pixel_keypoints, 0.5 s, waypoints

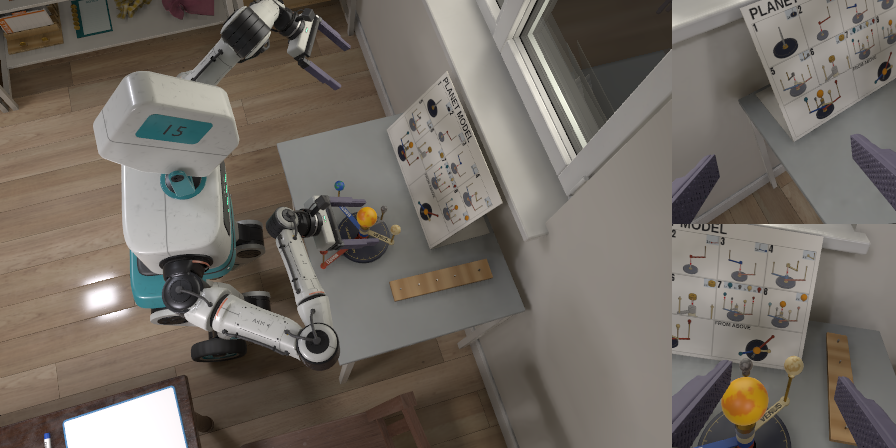R 78 -4 1502, 78 -1 62, 28 90 -34, 100. L 12 -447 1646, 70 41 59, -20 90 -39, 128. Base. Camera 1646, 3 -35 -93

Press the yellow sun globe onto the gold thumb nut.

R493510430520479442535547440 L473226500498295500508232500 B500500500
